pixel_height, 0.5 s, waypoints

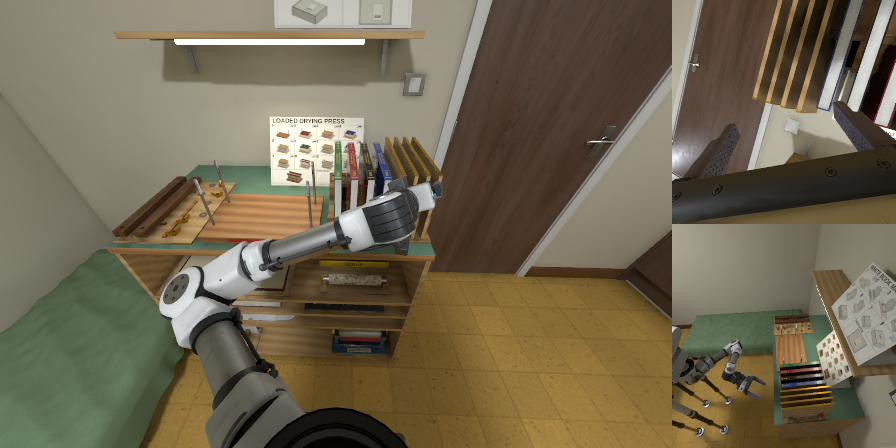R 172 289 469, 42 33 84, -85 47 23, 110. Base. Head 0 39. Camera 551, 0 63 78, 100 0 0

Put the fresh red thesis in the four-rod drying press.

R376224170490476559500 B500500500
